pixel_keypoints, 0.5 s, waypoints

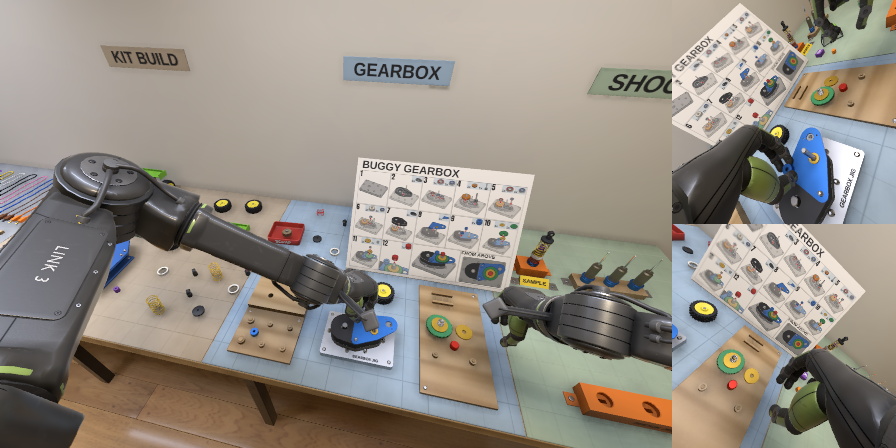R 318 201 555, 0 77 64, 21 -63 75, 30, tips 15 25 124, 24 69 126, 6 69 125, -10 40 66, -21 39 59. L 51 194 635, 0 76 64, -70 46 -54, 7, tips 20 -37 123, 24 -60 125, 5 -58 124, -10 -43 56, -22 -42 51. Base. Camera 627, 0 -76 -65

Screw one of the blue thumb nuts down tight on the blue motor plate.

R691597498669676494662637502t500500500i500500500m500500500r500500500l500500500 L525579498519636503525628495t491483493i498512496m500507497r500500500l500500500 B500500500
